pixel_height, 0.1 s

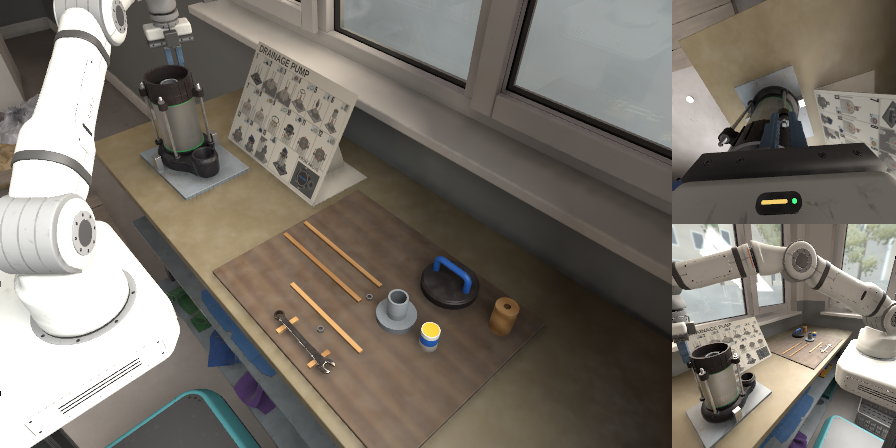R -431 568 1225, 0 100 1, 89 0 45, 13. Base. Camera 809, 0 68 73, 100 1 0

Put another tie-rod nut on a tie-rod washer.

R177068240500546500497 B500500500
